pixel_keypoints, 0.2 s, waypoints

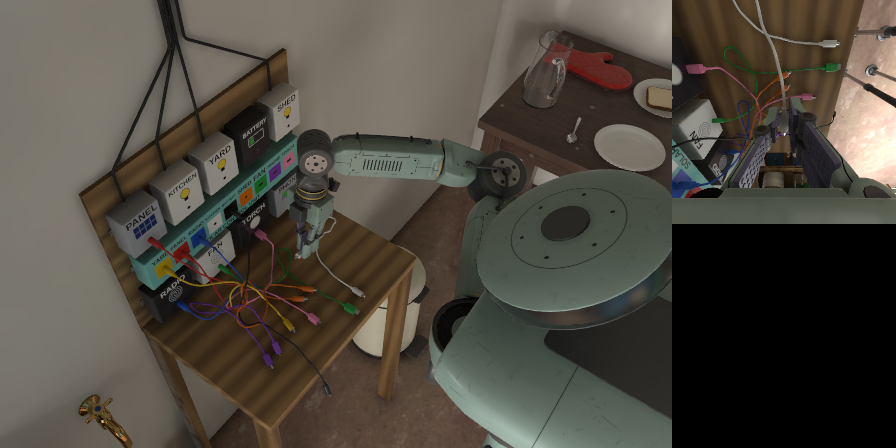R -65 44 1363, -10 73 68, 78 48 -41, 11. Base. Camera 1250, 0 -64 -77

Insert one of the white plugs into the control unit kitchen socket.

R463469483455524487459534488 B500500500
